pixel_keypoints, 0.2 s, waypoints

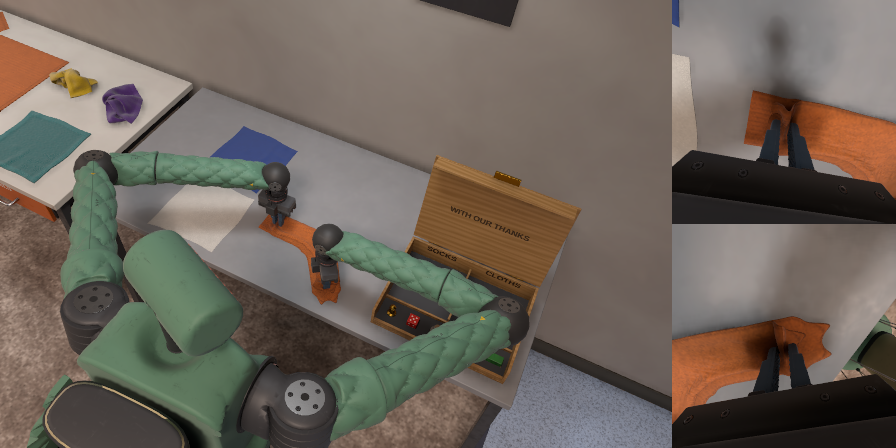R -30 174 1707, -4 63 78, 16 77 -62, 14. L -188 -10 1847, -4 63 78, 90 36 -24, 12. Base. Camera 2258, 4 -63 -78

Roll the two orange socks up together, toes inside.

R490550500488577501490594498 L439458500447497499435490501 B500500500
